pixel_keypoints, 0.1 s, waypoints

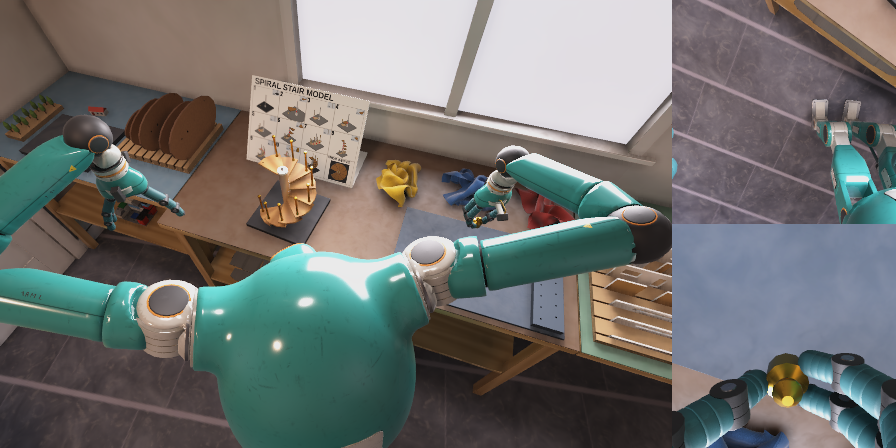R 401 -10 1022, 0 56 83, -99 9 -6, 16, tips 0 -17 145, 12 17 146, -12 16 146. L -433 -18 827, -1 58 82, 98 -16 12, 126, tips 0 75 145, 12 -74 147, -12 -74 147. Base. Camera 992, 0 -58 -82

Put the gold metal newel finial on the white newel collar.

R624437477614478481608483476t500514494i500488496m500489496 L285434499343480499276494499 B500500500
